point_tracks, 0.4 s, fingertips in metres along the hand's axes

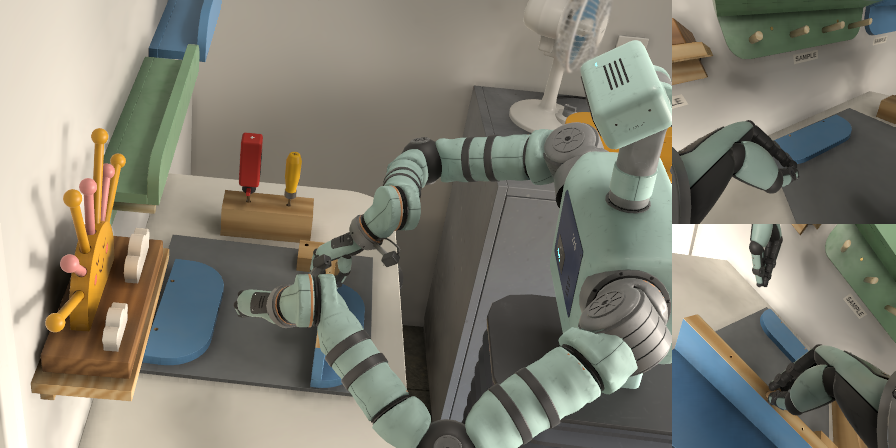R -14 111 1675, -11 81 57, -99 -13 -1, 0, tips 13 30 105, 20 42 105, 6 44 105. L -128 146 1542, -2 34 94, 99 15 -3, 0, tips 12 -31 103, 16 -40 105, 5 -37 57. Base. Camera 1174, 11 -81 -57
0: (334.7, 230.7, 1.606)
1: (332.8, 285.6, 1.675)
2: (321.8, 284.2, 1.675)
3 thumb: (0.013, 0.030, 0.105)
4 index: (0.020, 0.042, 0.105)
5 middle: (0.006, 0.044, 0.105)
10: (252.9, 291.8, 1.429)
11: (263.4, 312.5, 1.542)
12: (251.4, 310.7, 1.542)
13 thumb: (0.012, -0.031, 0.103)
14 index: (0.016, -0.040, 0.105)
15 middle: (0.005, -0.037, 0.057)
base: (0.000, 0.000, 0.000)

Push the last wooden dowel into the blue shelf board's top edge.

0: (334.6, 232.2, 1.608)
1: (332.8, 287.0, 1.676)
2: (321.6, 285.6, 1.676)
4 index: (0.020, 0.043, 0.105)
5 middle: (0.006, 0.045, 0.105)
10: (252.9, 291.8, 1.429)
11: (263.3, 312.6, 1.542)
12: (251.4, 310.8, 1.542)
13 thumb: (0.012, -0.034, 0.102)
14 index: (0.015, -0.041, 0.104)
